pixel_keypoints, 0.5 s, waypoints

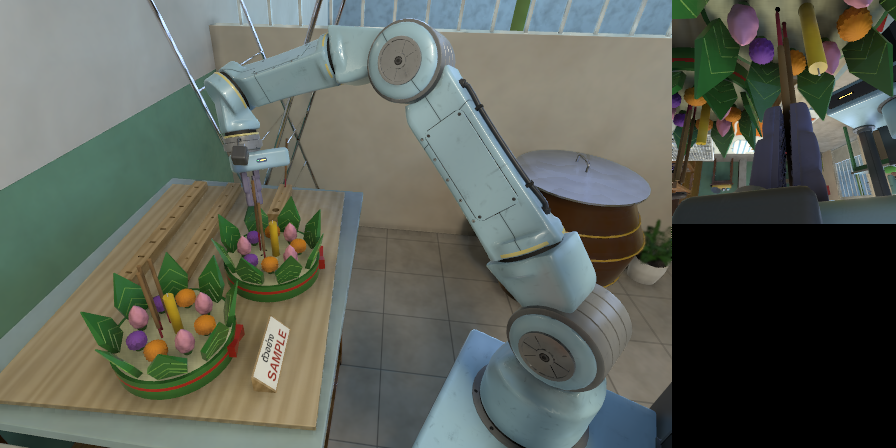R -157 -47 719, 13 97 23, 92 -20 32, 5. Base. Camera 547, 1 -83 -56

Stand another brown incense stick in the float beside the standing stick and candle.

R406370500412468501422464498 B500500500
